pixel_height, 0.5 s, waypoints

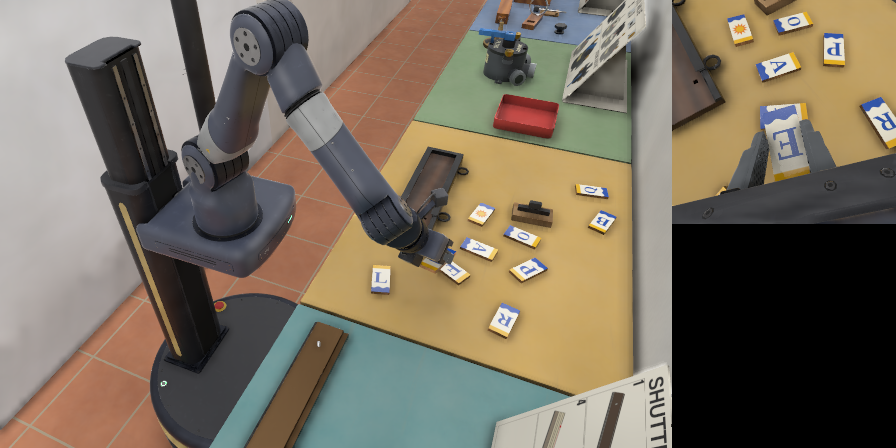R 194 709 703, 53 76 38, 73 -17 -67, 36. Base. Camera 795, -1 67 75, 100 1 0

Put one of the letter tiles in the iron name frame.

R427228086490416502491
